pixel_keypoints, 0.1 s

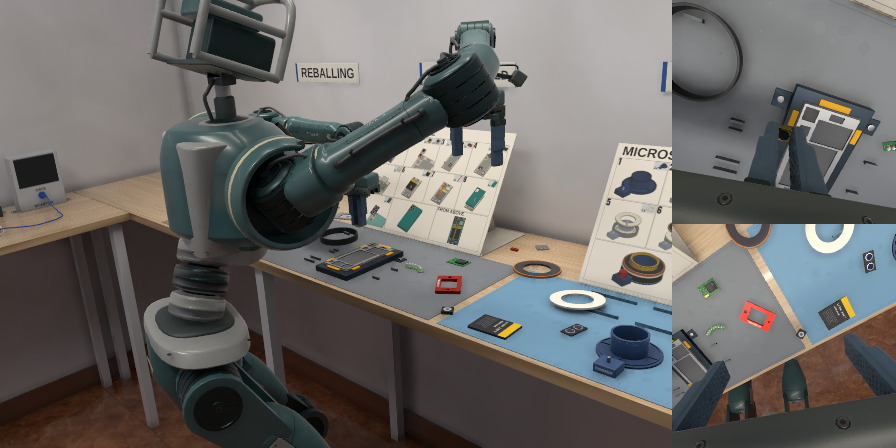R 264 -131 1203, 8 95 31, 42 25 -87, 110. L 56 -9 1565, 9 95 31, 74 15 -66, 12. Base. Camera 1380, -8 -95 -31

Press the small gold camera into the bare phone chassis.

R638298500 L523437486529510488523508484 B500500500
